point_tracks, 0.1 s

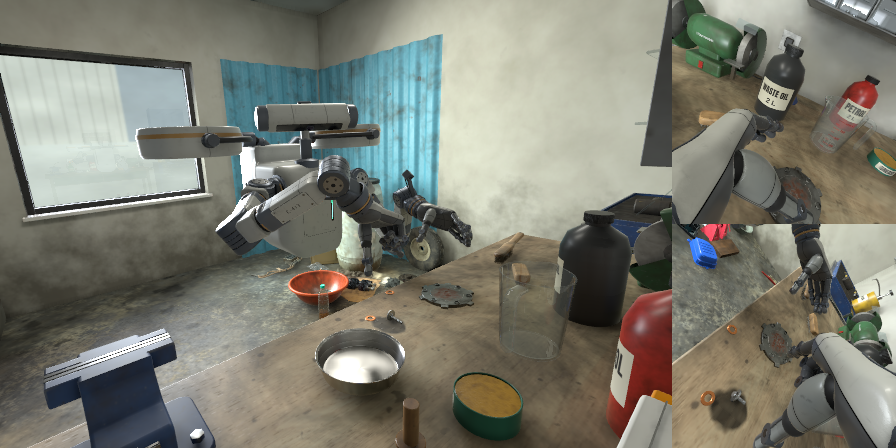R 104 78 726, 24 97 9, 68 -24 70, 72, tips 15 -12 123, 15 106 124, 6 44 74, -10 40 66, -21 39 59. L 279 35 893, -17 70 -70, -96 6 28, 96, tips 15 12 123, 21 -106 124, 4 -106 125, -13 -107 122, -28 -104 102. Camera 393, -4 -97 -24
0: (371.1, 204.7, 0.714)
1: (371.2, 267.0, 0.694)
2: (396.3, 253.4, 0.758)
3: (0.015, -0.012, 0.123)
4: (0.015, 0.106, 0.124)
5: (0.006, 0.044, 0.074)
6: (-0.010, 0.040, 0.066)
7: (-0.021, 0.039, 0.059)
10: (440.1, 205.9, 0.977)
11: (419.4, 237.5, 0.910)
12: (466.1, 235.6, 0.877)
13: (0.015, 0.012, 0.123)
14: (0.021, -0.106, 0.124)
15: (0.004, -0.106, 0.125)
16: (-0.013, -0.107, 0.122)
17: (-0.028, -0.104, 0.102)

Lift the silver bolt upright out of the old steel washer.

0: (371.2, 214.1, 0.719)
1: (371.4, 276.3, 0.699)
2: (396.3, 262.0, 0.762)
4: (0.016, 0.106, 0.124)
10: (439.9, 212.8, 0.982)
11: (419.2, 244.8, 0.914)
12: (465.7, 243.1, 0.882)
